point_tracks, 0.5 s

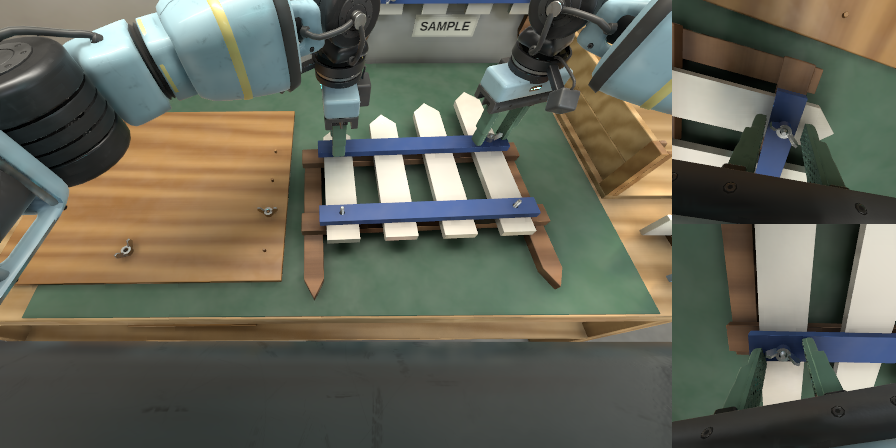R 272 -157 523, 0 49 87, -96 25 -15, 39. L 3 -146 516, -1 49 87, -9 -87 49, 37. Base. Head 0 60. Camera 1247, 0 -50 -87
0: (529.7, 68.0, 0.419)
1: (505.4, 129.4, 0.527)
2: (475.6, 136.5, 0.519)
10: (337.5, 74.1, 0.412)
11: (335.1, 126.7, 0.530)
12: (338.1, 150.8, 0.502)
base: (0.000, 0.000, 0.000)
head: (0.001, 1.049)

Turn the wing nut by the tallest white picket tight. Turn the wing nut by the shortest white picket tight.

0: (530.1, 68.1, 0.419)
1: (496.4, 132.2, 0.524)
2: (485.6, 133.7, 0.522)
10: (337.6, 74.1, 0.412)
11: (336.8, 134.3, 0.521)
12: (336.5, 142.7, 0.512)
